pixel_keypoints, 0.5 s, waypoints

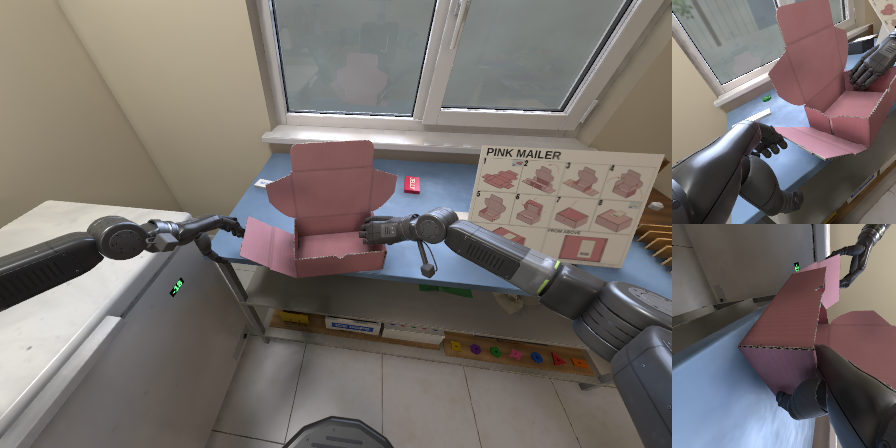R 119 44 707, 0 12 99, -100 4 -1, 6, tips 12 42 123, 21 62 124, 5 63 124, -12 63 121, -27 64 109. L -265 57 599, 38 60 71, -36 80 -49, 62, tips 15 -8 124, 21 -85 125, 4 -85 125, -12 -86 121, -27 -88 109. Base. Head 6 38. Camera 544, -1 -72 -69

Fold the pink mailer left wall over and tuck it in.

R546519503541521503536522503t498509496i500499500m500495498r500498500l500501500 L389461461409530474429495464t500500500i500500500m500500500r500500500 B500500500
